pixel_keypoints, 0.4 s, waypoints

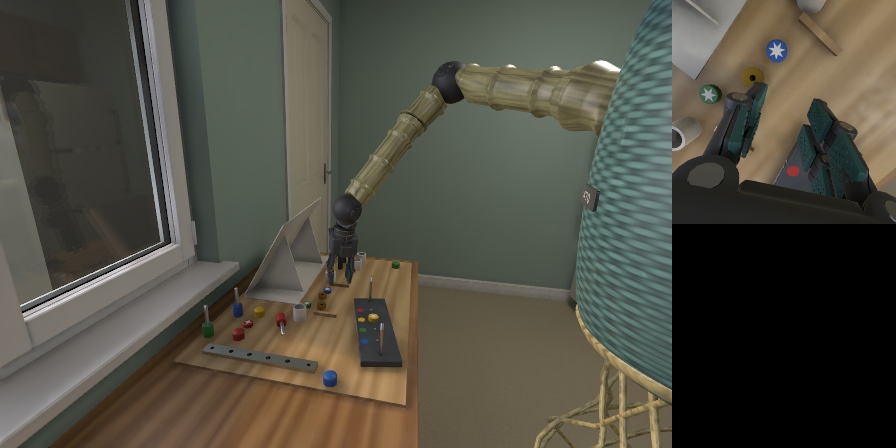R 12 164 1070, -9 90 42, 98 1 19, 44. Base. Camera 563, 1 -96 -28

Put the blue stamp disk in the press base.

R491529578482577568500579552 B500500500
